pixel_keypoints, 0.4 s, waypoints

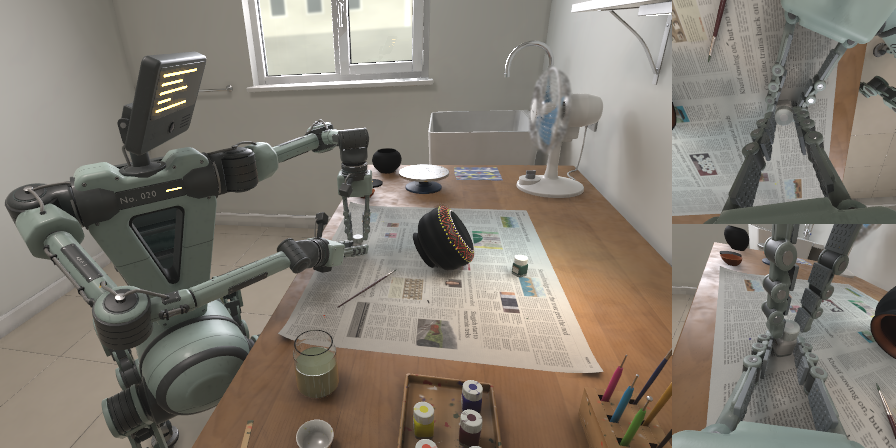R 53 62 1085, 59 -3 80, 79 21 -58, 29. L 56 21 1074, 7 91 41, -99 2 12, 26. Camera 1283, -6 -91 -41

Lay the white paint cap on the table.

R492539500514531496525536504 L518446500516514487525507512
